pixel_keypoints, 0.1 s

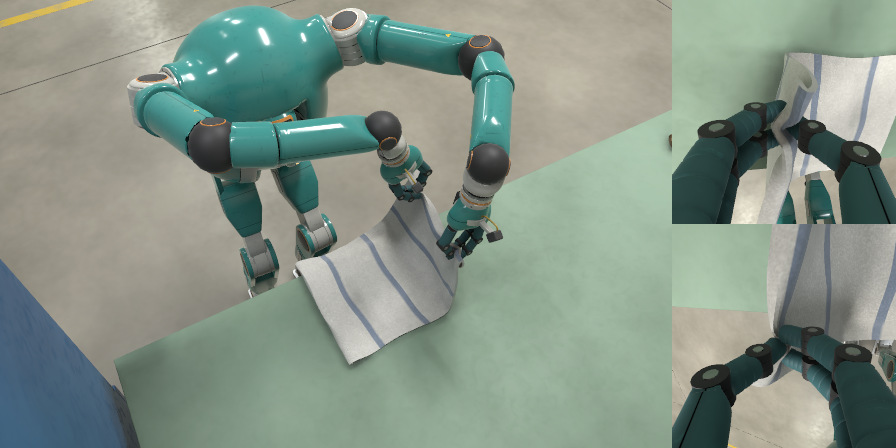R 171 -74 1287, 37 41 83, -81 58 8, 0, tips 0 -7 145, 12 4 146, -12 5 147. L 241 56 1216, -11 69 72, -88 27 -39, 0, tips 0 9 146, 12 -4 147, -12 -3 145. Base. Camera 1971, -4 -60 -80

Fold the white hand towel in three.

R569410515590445513580455514t500529480i500479488m500475485 L639481514620543515628539515t500469480i500526485m500521487 B500500500
